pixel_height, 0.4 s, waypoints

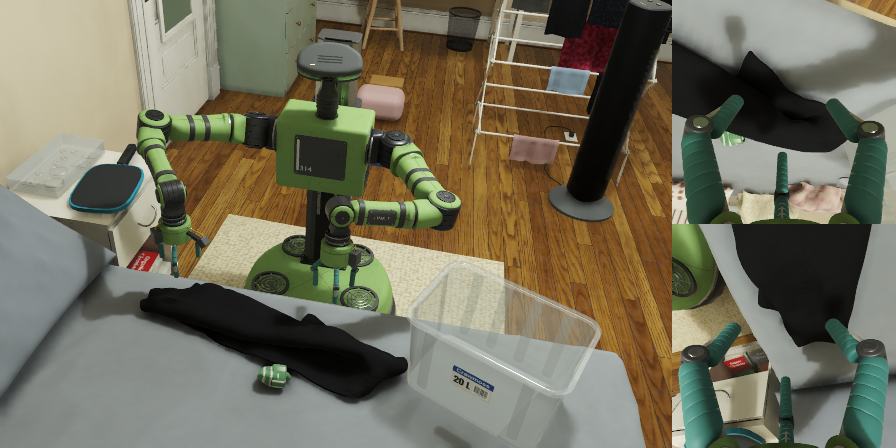R -364 1104 1309, 0 100 0, 8 0 -100, 100. L 62 1088 1208, 0 98 -17, 85 9 52, 98. Camera 1222, 4 58 81, 100 -6 0

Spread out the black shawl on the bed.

R166270084489508500458 L326292119501477500487
